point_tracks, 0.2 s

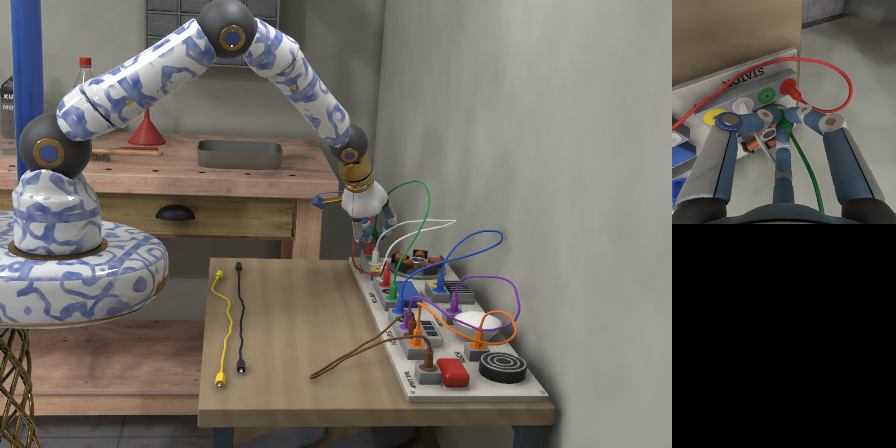R 78 23 1706, 22 69 69, 49 -69 53, 6, tips 0 -12 144, 9 4 145, -11 5 145. Base. Camera 562, 6 -96 -27
0: (361.5, 192.7, 1.623)
1: (370.0, 238.5, 1.699)
2: (375.9, 229.6, 1.713)
3: (0.000, -0.012, 0.144)
4: (0.009, 0.004, 0.145)
5: (-0.011, 0.005, 0.145)
base: (0.000, 0.000, 0.000)

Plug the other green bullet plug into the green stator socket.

0: (360.0, 197.3, 1.626)
1: (368.6, 243.2, 1.702)
2: (375.0, 233.3, 1.717)
3: (0.000, 0.005, 0.134)
4: (-0.015, -0.009, 0.127)
5: (0.014, -0.008, 0.127)
